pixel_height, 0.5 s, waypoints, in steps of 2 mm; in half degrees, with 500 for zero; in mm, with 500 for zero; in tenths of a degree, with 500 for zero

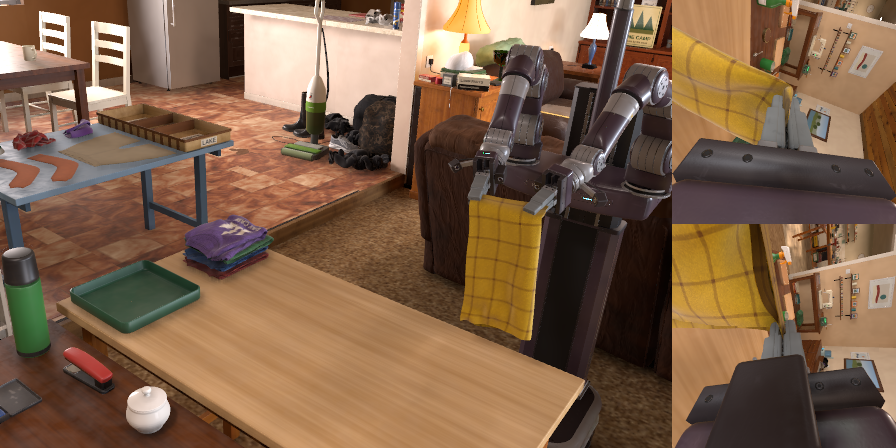R 340 519 1354, -38 35 -86, -22 -93 -28, 6. L 446 515 1278, -70 34 -63, -21 -94 -28, 7. Base. Camera 1711, 2 40 91, 100 -5 0

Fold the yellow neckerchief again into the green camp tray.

R474197596500500500495 L531211598500500500499 B531423501
